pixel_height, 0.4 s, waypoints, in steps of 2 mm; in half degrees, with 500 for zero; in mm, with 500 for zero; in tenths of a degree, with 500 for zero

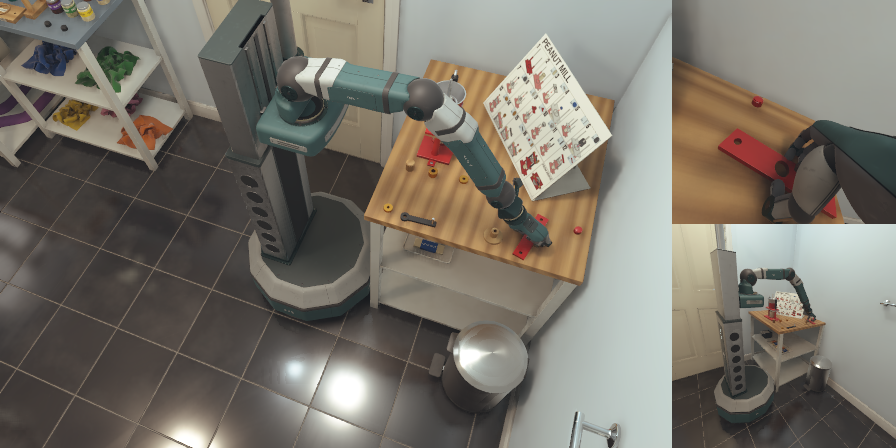R 499 1368 739, 14 98 16, 76 0 -65, 19, tips 17 23 106, 17 69 108, 6 44 68. Base. Camera 2125, -5 86 51, 100 6 0

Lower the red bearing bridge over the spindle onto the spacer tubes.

R530235385500500500485t500504499i501494499m500500496
